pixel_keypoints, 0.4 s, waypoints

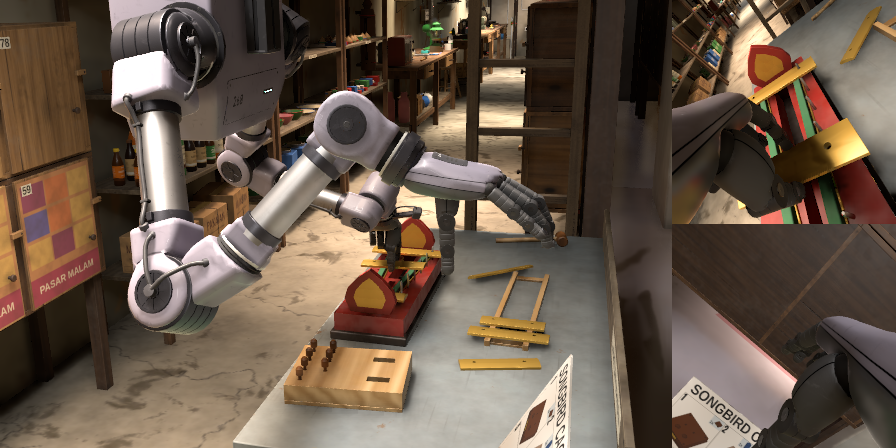R 184 29 896, 37 91 17, 91 -32 -26, 96, tips 15 -12 123, 26 105 124, 5 106 125, -16 106 122, -40 102 103. L 132 90 1810, 3 96 28, -17 28 -94, 20, tips 16 -22 124, 23 -70 125, 5 -45 63, -12 -43 55, -28 -40 51. Base. Camera 728, -3 -96 -29

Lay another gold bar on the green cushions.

R622393501610560500705513500 L550485505550561509551555501t506465488i497533486m500500501r500500500l500500500 B500500500
